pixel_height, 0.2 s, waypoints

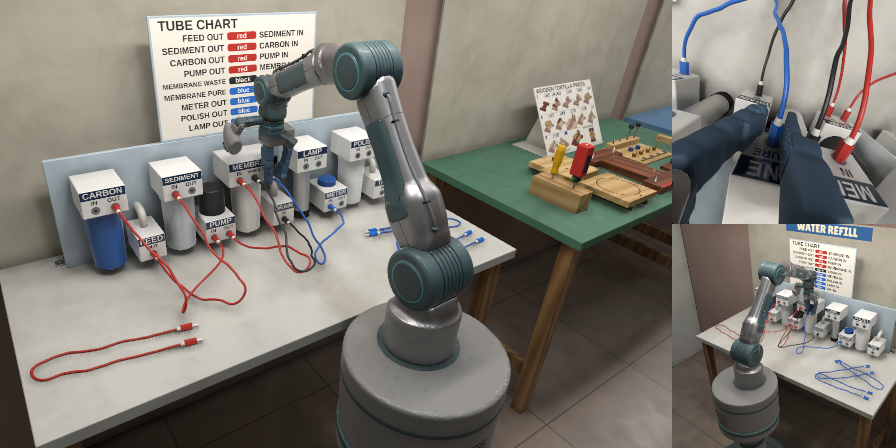R -149 593 1304, -4 100 5, -82 0 -57, 21. Base. Camera 796, 3 49 87, 100 -6 0

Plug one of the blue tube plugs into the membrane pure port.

R270174215501500500506 B500500500
